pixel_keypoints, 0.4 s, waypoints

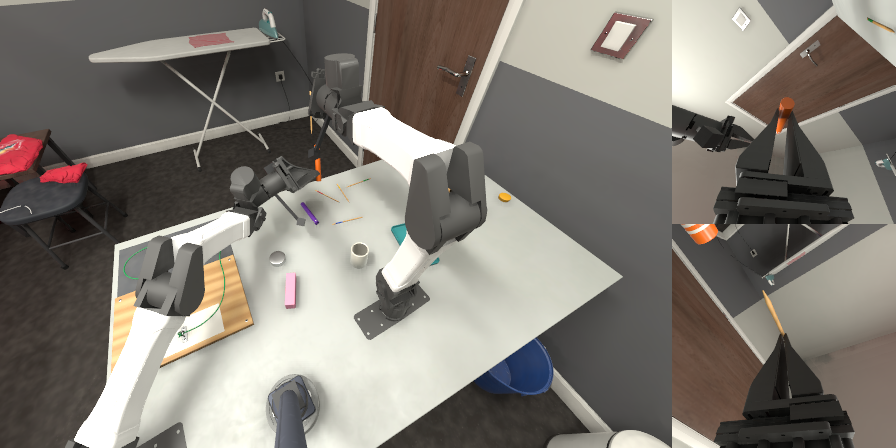R -62 -312 688, -38 -62 69, -90 6 -44, 3. L -61 -143 754, 78 -59 20, -34 -14 93, 14. Camera 642, 0 -65 -76

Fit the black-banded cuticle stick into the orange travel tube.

R491349453471313427465314431 L444464500477422462479425473
